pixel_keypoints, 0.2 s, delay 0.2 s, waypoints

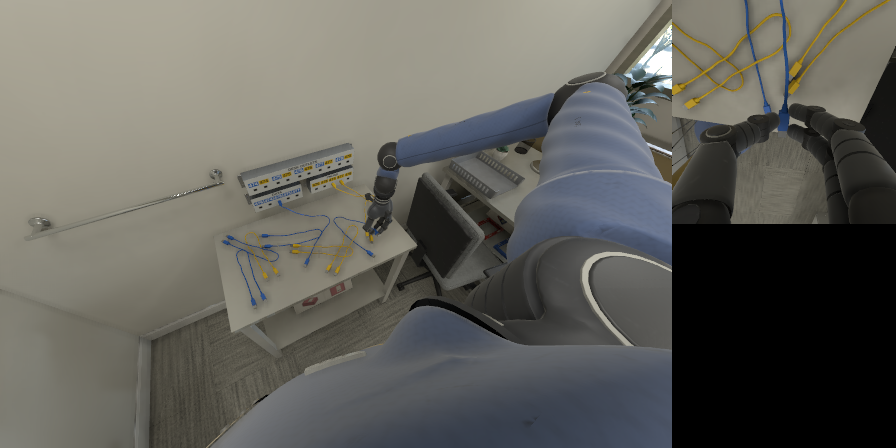R 174 24 982, 0 64 77, 84 -41 34, 9, tips 0 -17 176, 15 15 178, -15 15 178. Base. Head -27 51. Camera 910, 0 -63 -78

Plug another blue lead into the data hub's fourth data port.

R529454503524485505527487491t500515493i500487495m500488495 B500500500 E504500
